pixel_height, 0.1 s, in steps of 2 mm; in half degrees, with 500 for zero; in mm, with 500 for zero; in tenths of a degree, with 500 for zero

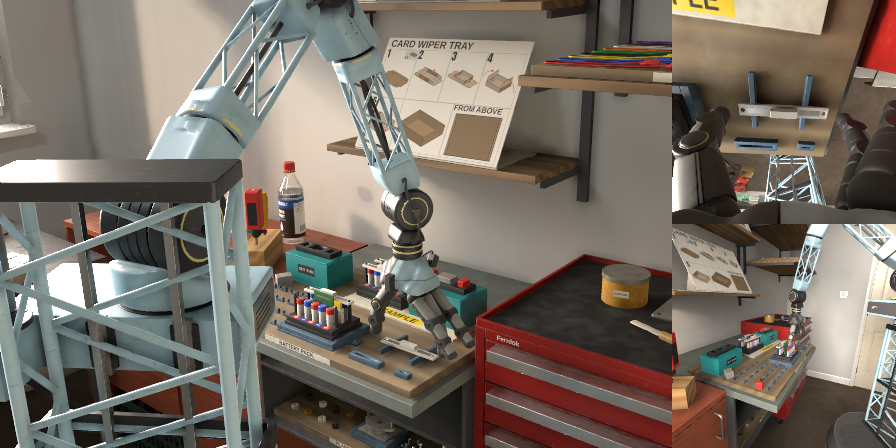R 117 712 1451, 0 100 0, 73 0 -68, 147, tips 0 -86 176, 30 125 157, 0 84 178, -30 124 157. Base. Camera 1633, -1 31 95, 100 4 0

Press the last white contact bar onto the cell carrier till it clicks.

R407340455500500500501t500500500i500500500m500500500r500499501 B500500500
